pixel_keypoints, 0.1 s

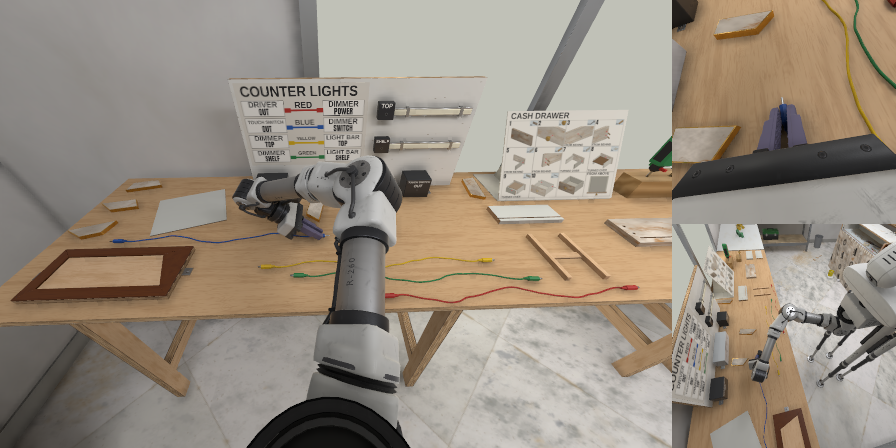R -54 28 724, 76 46 45, 4 66 -75, 10. Base. Head -4 41. Camera 511, 0 -76 -66

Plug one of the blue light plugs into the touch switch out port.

R447483496481508492481515502 B500500500
